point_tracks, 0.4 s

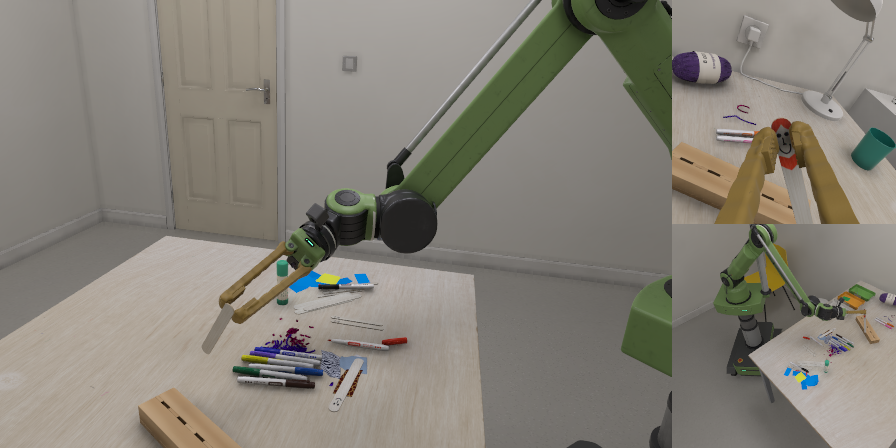R -140 114 683, -62 49 -61, -71 -69 16, 11. Camera 1278, 3 -94 -34
0: (292.7, 258.2, 0.756)
1: (242.9, 312.0, 0.680)
2: (228.1, 296.4, 0.685)

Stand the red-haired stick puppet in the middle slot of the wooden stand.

0: (283.6, 272.6, 0.729)
1: (225.8, 320.8, 0.646)
2: (212.0, 308.9, 0.661)
